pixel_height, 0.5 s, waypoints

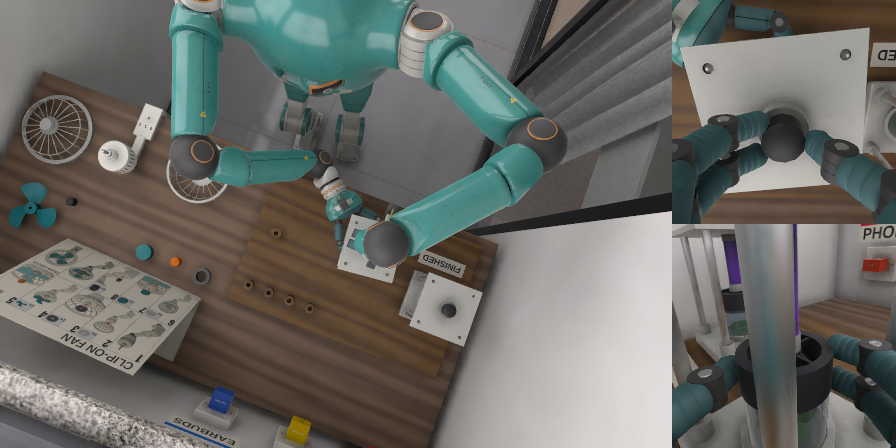R 77 995 18, 51 6 -86, -86 -1 -51, 51, tips 0 -34 145, 12 34 146, -12 34 146. L 80 868 13, 1 100 -1, 92 -1 -40, 21, tips 0 21 145, 12 -17 147, -12 -18 146. Base. Camera 1086, 0 100 7, 100 0 0

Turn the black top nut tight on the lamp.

R366246086502500501485t500536486i500470492m500470492 L372248218501624498485t500496499i500505499m500502500 B500500500
